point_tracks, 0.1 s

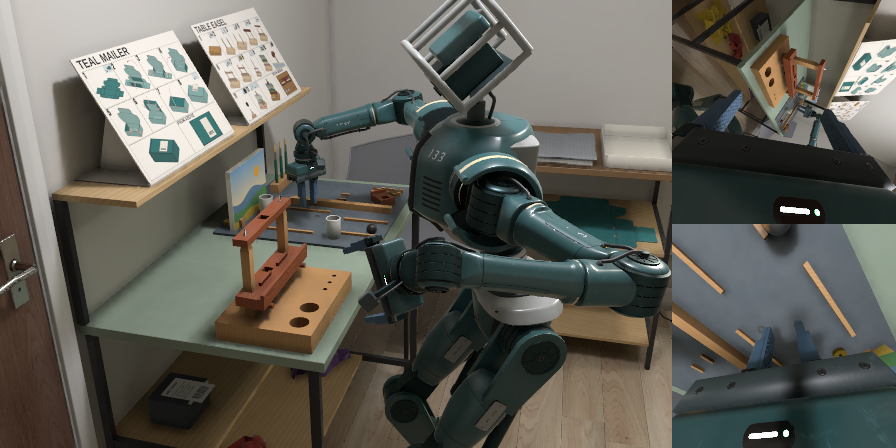R -81 -68 2090, 4 92 38, -73 29 -62, 30. L 44 100 1194, -49 19 85, -30 -95 4, 110. Base. Camera 835, -3 -92 -39
0: (305.1, 160.5, 2.045)
1: (313.6, 197.5, 2.106)
2: (300.8, 202.0, 2.075)
10: (401.9, 273.7, 1.092)
11: (349.4, 245.7, 1.196)
12: (372.6, 320.0, 1.191)
base: (0.000, 0.000, 0.000)

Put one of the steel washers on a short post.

0: (312.1, 162.1, 2.081)
1: (319.6, 198.1, 2.144)
2: (308.0, 202.9, 2.111)
10: (402.0, 273.7, 1.092)
11: (349.5, 245.7, 1.196)
12: (372.6, 320.0, 1.191)
